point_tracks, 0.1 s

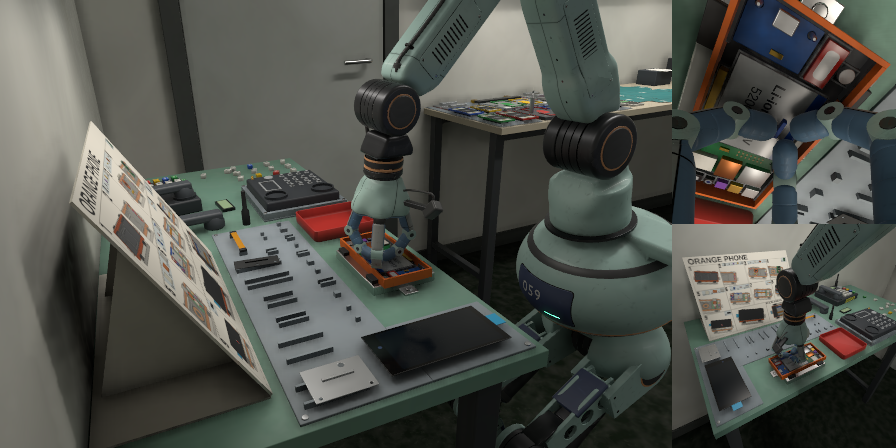R 69 61 820, -2 91 41, -93 14 -35, 12, tips 0 -14 133, 12 7 132, -11 7 132. Base. Camera 394, -4 -92 -38
0: (380.7, 191.6, 0.772)
1: (385.3, 258.5, 0.826)
2: (368.0, 261.6, 0.815)
3: (0.000, -0.014, 0.133)
4: (0.012, 0.007, 0.132)
5: (-0.011, 0.007, 0.132)
base: (0.000, 0.000, 0.000)

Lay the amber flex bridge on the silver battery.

0: (379.9, 188.6, 0.771)
1: (385.4, 255.6, 0.825)
2: (366.3, 259.0, 0.813)
3: (0.000, -0.017, 0.133)
4: (0.015, 0.008, 0.132)
5: (-0.014, 0.008, 0.133)
